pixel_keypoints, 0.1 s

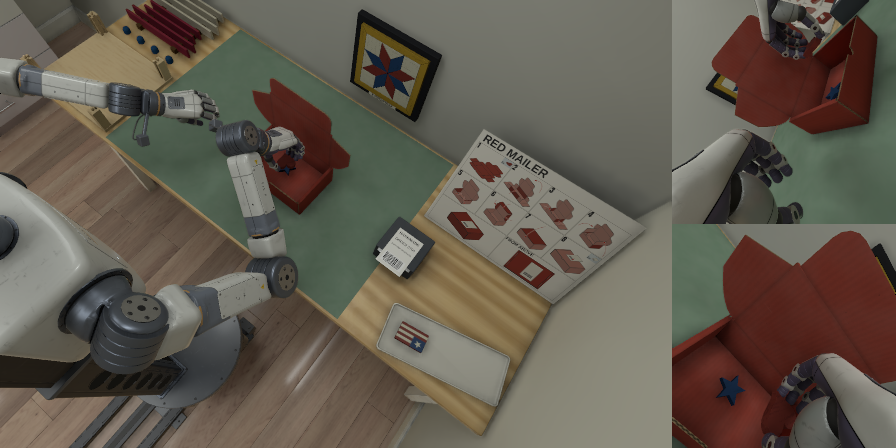R -141 -174 1050, 13 49 86, 55 -76 35, 40, tips 16 17 124, 21 73 125, 5 72 125, -12 66 122, -27 69 109. L -374 -297 1126, 22 5 97, -97 15 21, 30, tips 15 -24 124, 21 -69 126, 4 -69 125, -12 -70 122, -27 -72 109. Base. Camera 1837, 5 -39 -92

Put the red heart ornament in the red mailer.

R421342520430397521439379516t501511498i500492499m500498500l500500500 L346324500364347500376343501t500500500i500500500m500500500r500500500l500500500 B500500500
